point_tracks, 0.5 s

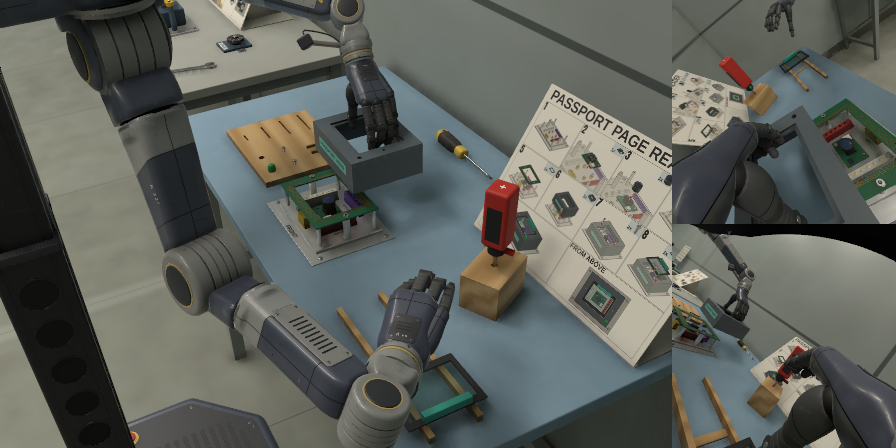R 105 137 979, 27 22 94, 21 -96 16, 96, tips 15 -12 123, 21 106 124, 4 106 125, -13 107 122, -28 104 102. L 52 -179 1419, -2 84 55, -42 -50 76, 85, tips 11 3 125, 23 -102 123, 4 -90 125, -13 -102 122, -28 -104 102. Base. Camera 845, -6 -81 -59
0: (395.4, 314.8, 0.866)
1: (403.5, 365.7, 0.969)
2: (420.0, 281.7, 0.988)
3: (0.015, -0.012, 0.123)
4: (0.021, 0.106, 0.124)
5: (0.004, 0.106, 0.125)
6: (-0.013, 0.107, 0.122)
7: (-0.028, 0.104, 0.102)
10: (363.7, 74.7, 1.354)
11: (349.6, 121.9, 1.459)
12: (373.3, 143.5, 1.380)
13: (0.011, 0.003, 0.125)
14: (0.023, -0.102, 0.123)
15: (0.004, -0.090, 0.125)
16: (-0.013, -0.102, 0.122)
17: (-0.028, -0.104, 0.102)
base: (0.000, 0.000, 0.000)

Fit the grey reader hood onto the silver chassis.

0: (396.1, 314.5, 0.866)
1: (403.9, 365.5, 0.970)
2: (420.5, 281.6, 0.989)
10: (348.1, 82.0, 1.329)
11: (333.2, 128.3, 1.438)
12: (359.4, 153.2, 1.351)
13: (0.011, 0.021, 0.119)
14: (0.024, -0.111, 0.120)
16: (-0.014, -0.112, 0.119)
